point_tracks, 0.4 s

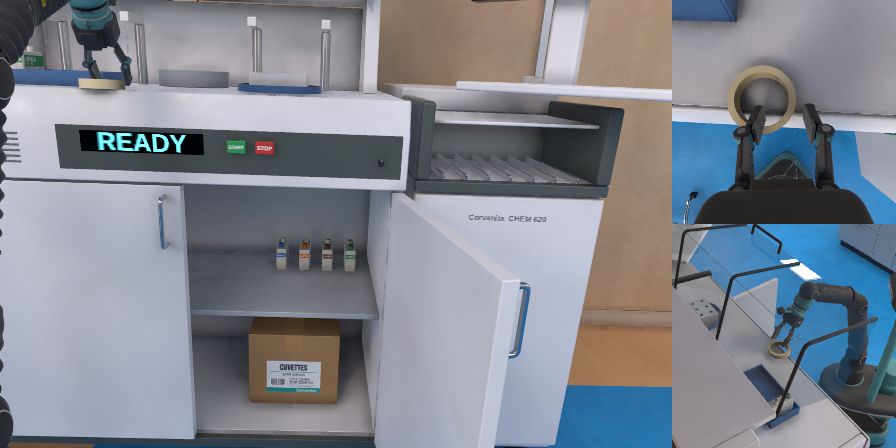R -467 -307 1029, -9 61 79, 99 1 11, 50. Camera 1018, 4 -96 -29
0: (93.9, 22.0, 0.935)
1: (93.2, 74.9, 1.026)
2: (128.1, 76.4, 1.033)

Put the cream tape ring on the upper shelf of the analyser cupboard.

0: (90.6, 12.4, 0.925)
1: (95.4, 66.8, 1.017)
2: (121.0, 68.0, 1.022)
